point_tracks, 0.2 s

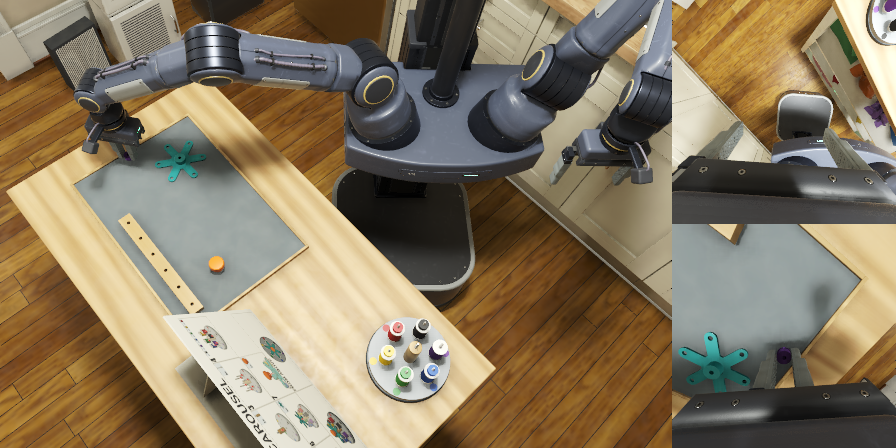R -491 -166 1338, -5 45 89, -98 -17 4, 19. L 470 -87 1067, -4 45 89, -100 -1 -4, 110. Base. Camera 1185, 5 -45 -89
0: (110.7, 121.0, 1.231)
1: (134.3, 153.8, 1.337)
2: (118.1, 151.0, 1.339)
10: (616.6, 139.0, 0.961)
11: (551.6, 175.9, 1.065)
12: (619.4, 177.0, 1.070)
base: (0.000, 0.000, 0.000)

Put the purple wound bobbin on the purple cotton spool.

0: (126.0, 127.8, 1.204)
1: (145.0, 159.9, 1.310)
2: (136.4, 158.5, 1.311)
10: (616.9, 139.1, 0.961)
11: (551.8, 175.9, 1.065)
12: (619.6, 177.0, 1.070)
